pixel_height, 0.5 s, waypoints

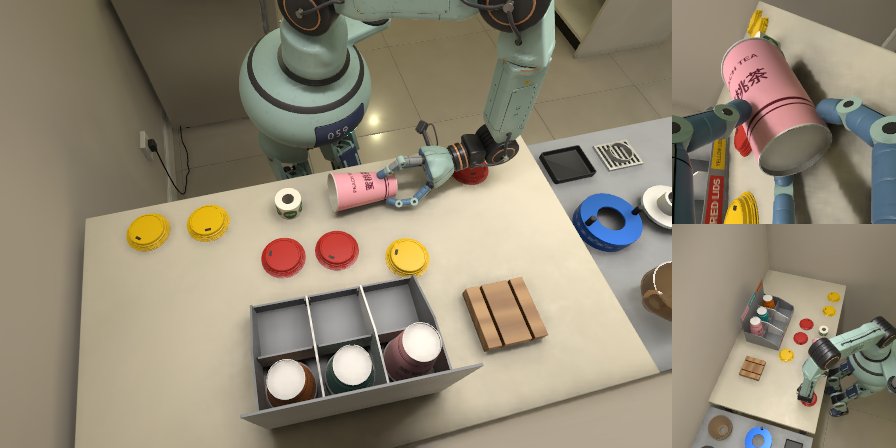R 117 785 540, -93 29 -22, 28 96 7, 60, tips 0 -37 147, 32 19 147, -34 20 147. Base. Camera 823, 0 88 48, 100 0 0

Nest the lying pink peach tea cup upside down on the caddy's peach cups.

R394180104512500484483t500506498i491495498m508496498 B500500500
